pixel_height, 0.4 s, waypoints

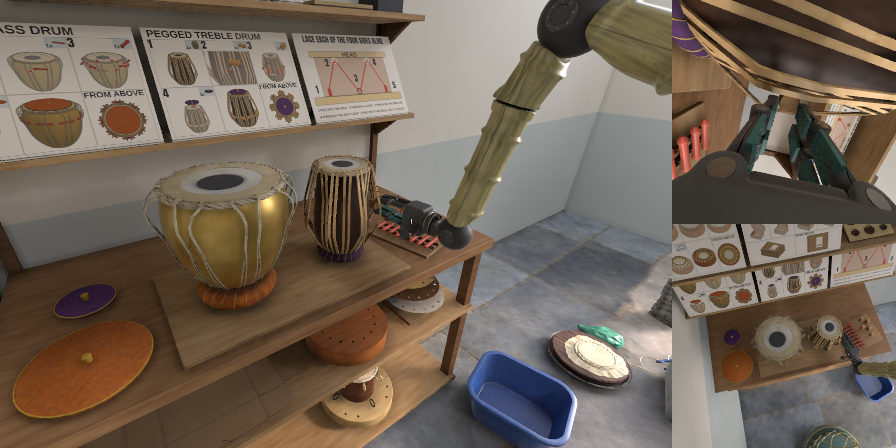R 149 413 927, -69 -1 73, 0 -100 -1, 25. Base. Camera 581, 0 46 89, 100 -1 0

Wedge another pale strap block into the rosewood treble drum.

R380211137499500500489 B500500500
